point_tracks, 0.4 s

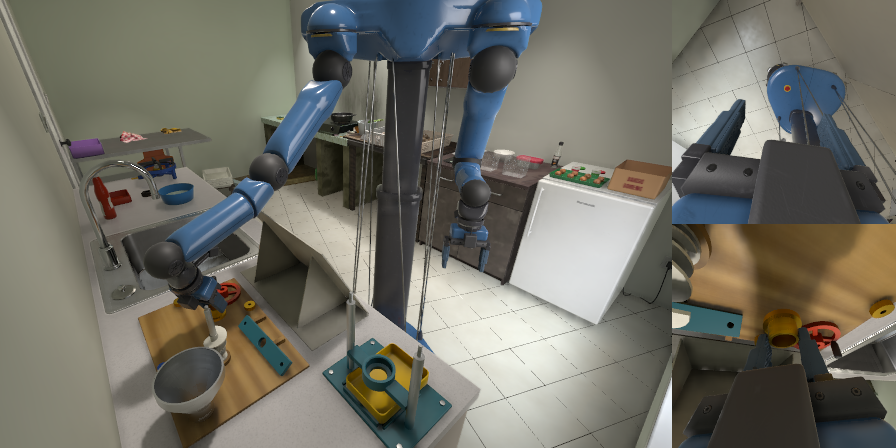R -313 207 820, 14 60 79, -96 -11 25, 37. L 380 122 957, -1 93 37, -98 -8 19, 94. Base. Camera 634, -2 -89 -46
0: (189.6, 282.5, 0.725)
1: (222.7, 305.4, 0.813)
2: (203.6, 301.6, 0.827)
10: (468.1, 226.8, 0.912)
11: (441.7, 261.7, 0.968)
12: (481.7, 265.8, 0.946)
base: (0.000, 0.000, 0.000)

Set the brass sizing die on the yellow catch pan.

0: (178.1, 273.5, 0.673)
1: (209.2, 296.2, 0.770)
2: (188.0, 296.6, 0.771)
10: (468.1, 226.9, 0.912)
11: (441.8, 261.7, 0.968)
12: (481.8, 265.9, 0.946)
